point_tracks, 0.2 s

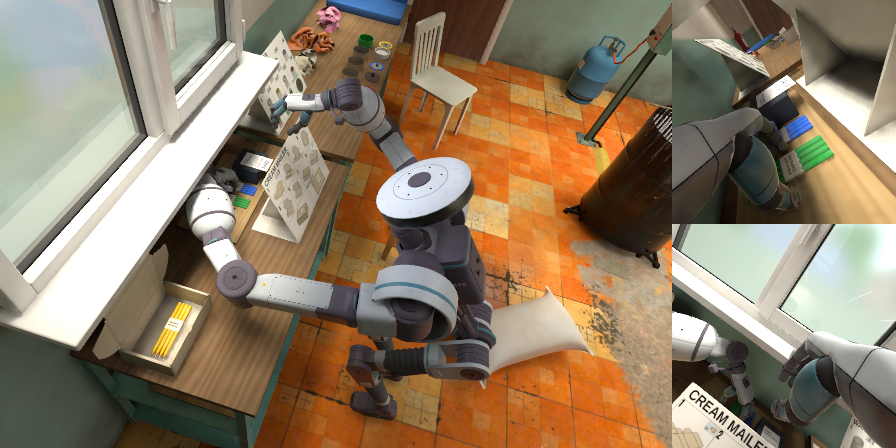R -176 -327 1452, -54 50 68, -84 -41 -36, 31, tips 22 32 153, 30 84 155, 6 84 155. L -426 -111 1690, -12 62 78, -27 73 -62, 67, tips 21 -15 153, 30 -101 154, 6 -102 154. Base. Camera 1328, 13 -63 -77
0: (300.0, 101.3, 1.371)
1: (289.6, 129.6, 1.462)
2: (276.1, 122.1, 1.443)
3: (0.022, 0.032, 0.153)
4: (0.030, 0.084, 0.155)
5: (0.006, 0.084, 0.155)
10: (223.7, 173.1, 1.596)
11: (221.5, 202.5, 1.663)
12: (230.9, 187.2, 1.717)
13: (0.021, -0.015, 0.153)
14: (0.030, -0.101, 0.154)
15: (0.006, -0.102, 0.154)
base: (0.000, 0.000, 0.000)

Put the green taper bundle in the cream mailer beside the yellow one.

0: (299.9, 101.3, 1.370)
1: (289.5, 129.6, 1.461)
2: (276.1, 122.2, 1.443)
5: (0.006, 0.084, 0.154)
10: (223.8, 175.6, 1.605)
11: (221.6, 204.8, 1.671)
12: (230.9, 189.4, 1.725)
13: (0.021, -0.014, 0.153)
14: (0.030, -0.102, 0.154)
